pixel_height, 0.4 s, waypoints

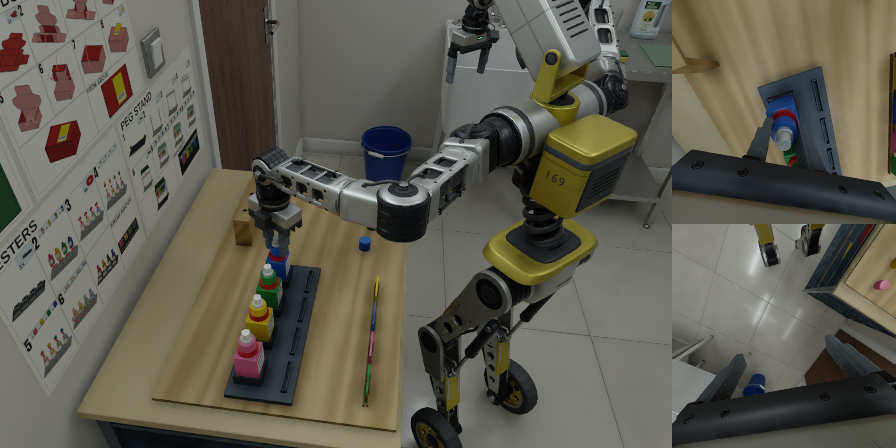R 373 604 1388, 0 100 0, -82 0 -57, 110. L -112 774 850, 0 100 0, 78 0 -62, 31. Base. Camera 899, 1 64 77, 100 -2 0

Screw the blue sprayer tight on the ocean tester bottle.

R465072295 L276246124499609500494 B500500500
